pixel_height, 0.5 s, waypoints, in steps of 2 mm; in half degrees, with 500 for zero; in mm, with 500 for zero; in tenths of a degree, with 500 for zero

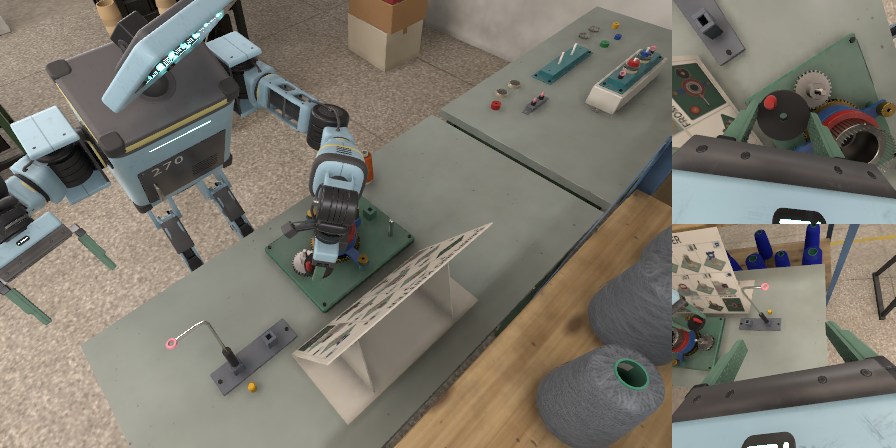R -450 573 330, 57 71 -40, -58 0 -81, 110. L -74 787 510, -24 97 2, 5 0 100, 67. Base. Camera 1750, -3 78 62, 100 4 0

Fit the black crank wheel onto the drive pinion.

R076288589 L312254480500501500490 B500500500
